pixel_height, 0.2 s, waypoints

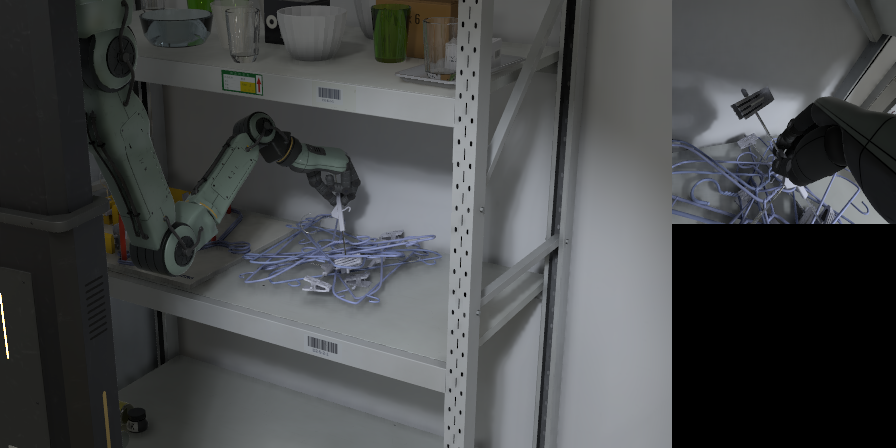R -1 745 2192, 24 93 27, 95 -29 14, 1, tips 21 47 148, 30 67 149, 8 67 149, -14 52 68. Base. Camera 901, 0 35 94, 100 1 0

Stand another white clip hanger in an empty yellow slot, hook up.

R343189171506509480499t500521492i499491497m499489495r500499501 B500500500
